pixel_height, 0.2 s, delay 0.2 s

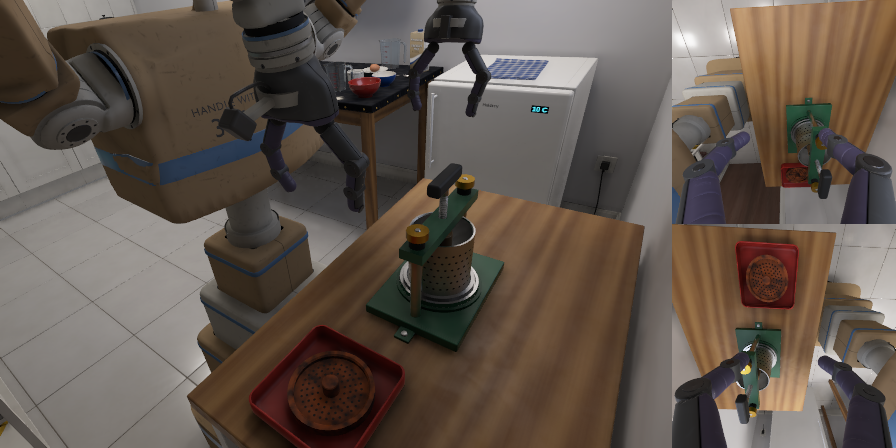R -38 208 393, 10 99 14, -80 -1 59, 80, tips 0 -49 146, 0 48 147. L 165 207 666, -11 98 -14, 80 0 -60, 80, tips 0 49 146, 0 -48 147. Base. Camera 459, -5 54 84, 100 9 0

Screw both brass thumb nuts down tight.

done
